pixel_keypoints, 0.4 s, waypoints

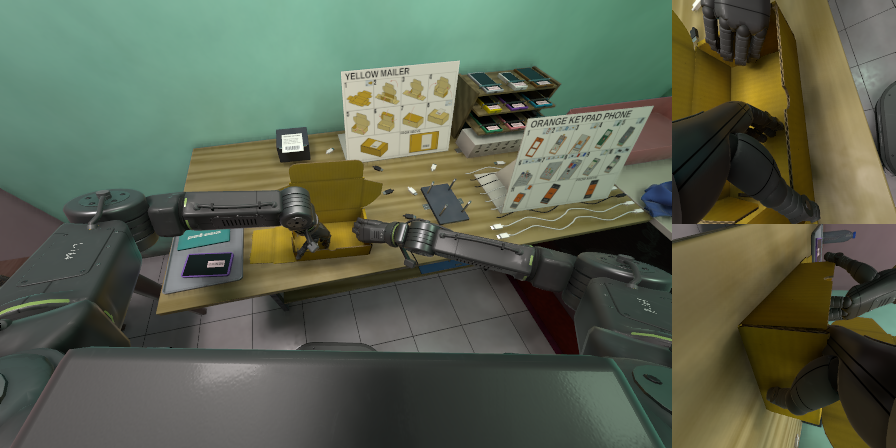R 87 20 684, -10 -19 98, -99 7 -8, 8, tips 13 29 104, 17 50 106, 4 50 105, -11 50 102, -23 52 92. L -66 76 634, -33 70 63, -71 25 -65, 81, tips 13 7 103, 18 -89 104, 3 -90 105, -10 -90 102, -24 -88 86. Base. Head 1 57. Camera 610, 0 -54 -84

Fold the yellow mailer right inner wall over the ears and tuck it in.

R531528510530509505524511510t502512496i500499500m500500500r500500500l500500500 L489493502461547502489530501t498498500i500500500m500500500r500501500l500500500 B500500500 E499500
